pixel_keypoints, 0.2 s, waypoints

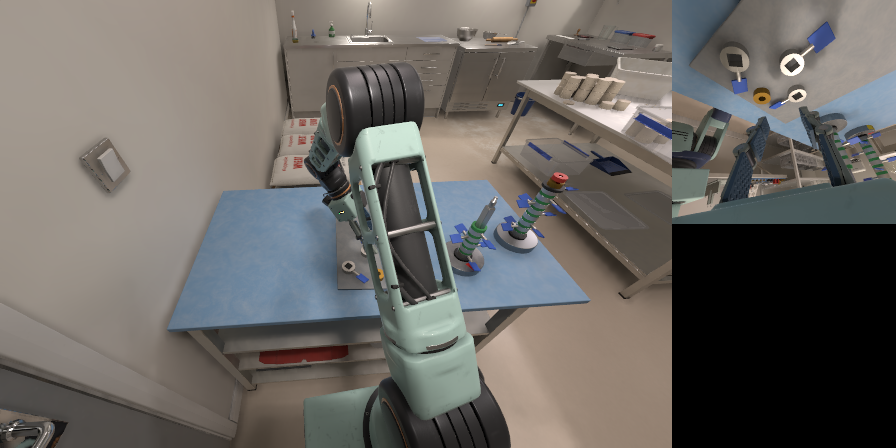R 114 50 745, 54 73 42, 37 -65 66, 53. Base. Camera 680, 0 -71 -71

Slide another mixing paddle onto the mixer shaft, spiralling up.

R501485522516543518525519515 B500500500
